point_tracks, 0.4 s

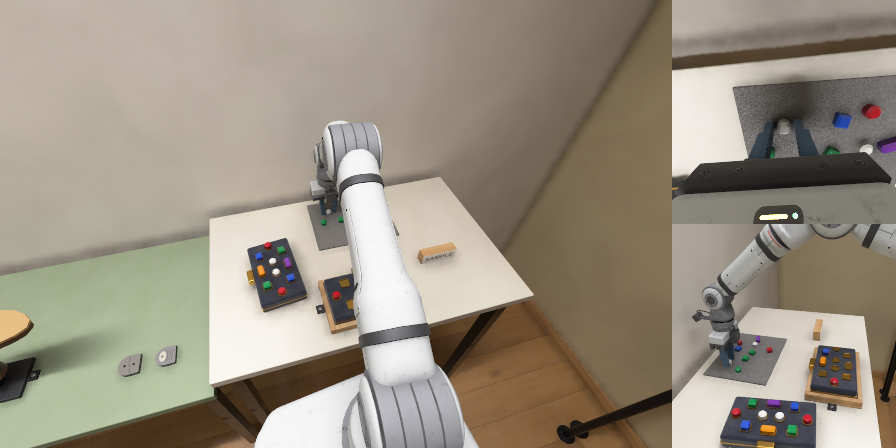R -26 -49 1078, 0 68 74, 97 -19 18, 30. Base. Camera 778, 0 -68 -73
0: (326.9, 181.6, 0.990)
1: (320.5, 210.0, 1.074)
2: (334.6, 207.4, 1.082)
base: (0.000, 0.000, 0.000)

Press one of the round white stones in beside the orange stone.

0: (326.9, 181.8, 0.990)
1: (324.7, 209.5, 1.076)
2: (330.3, 208.4, 1.080)
